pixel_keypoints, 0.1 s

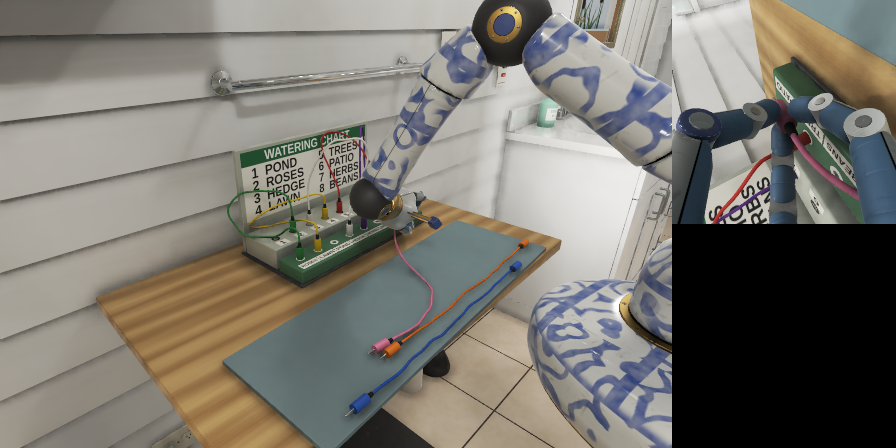R 165 -27 957, 42 7 91, -73 62 29, 9, tips 0 -12 145, 12 6 146, -12 6 146. Base. Camera 446, -1 -91 -42

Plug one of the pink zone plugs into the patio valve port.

R565446492579469496571476490t500508496i488494493m514493492 B500500500
